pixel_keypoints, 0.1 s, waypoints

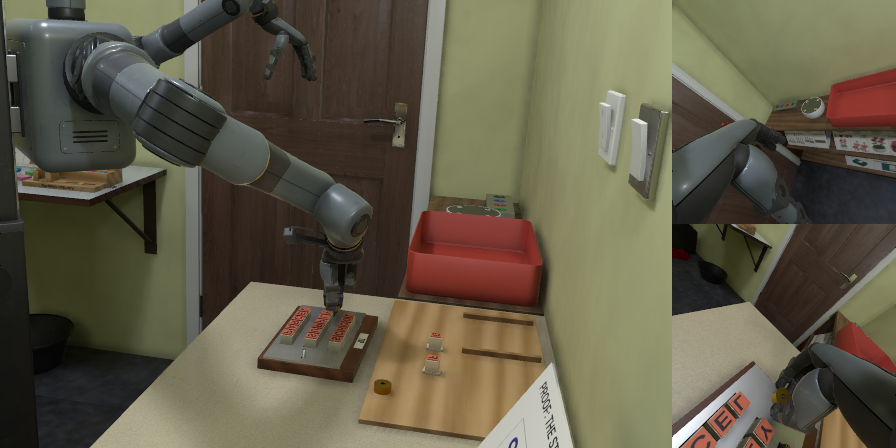R -7 144 1258, -4 97 25, 3 -25 97, 18, tips 16 29 123, 25 63 124, 6 63 125, -13 40 61. L -109 -356 1649, -5 96 26, -83 10 -54, 96, tips 17 13 122, 29 -106 123, 6 -107 125, -18 -107 121. Camera 506, 5 -96 -26

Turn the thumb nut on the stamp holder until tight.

R498523501494621507497614496t502512497i500496499m500494498r500500498 L455199500
